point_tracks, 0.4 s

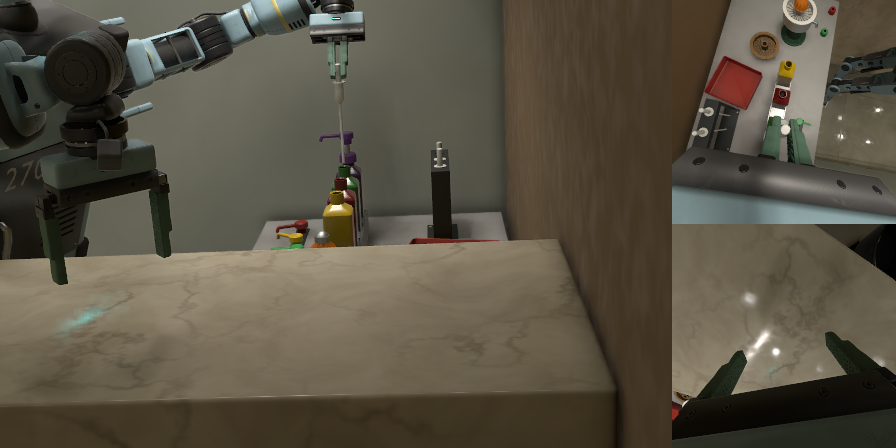R -243 37 1129, 7 95 30, -82 22 -53, 110. L 4 -310 2122, 1 98 -22, -99 3 10, 10. Base. Camera 705, -7 -95 -29
0: (96.5, 149.9, 1.094)
1: (165.4, 243.4, 1.164)
2: (53.9, 272.2, 1.095)
10: (336.5, 16.3, 2.149)
11: (329.7, 71.4, 2.124)
12: (344.6, 70.7, 2.121)
base: (0.000, 0.000, 0.000)

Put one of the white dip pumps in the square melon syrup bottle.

0: (96.6, 149.8, 1.094)
1: (165.6, 243.3, 1.164)
2: (54.1, 272.0, 1.095)
10: (338.7, 43.9, 2.164)
11: (332.6, 98.9, 2.139)
12: (346.2, 98.2, 2.136)
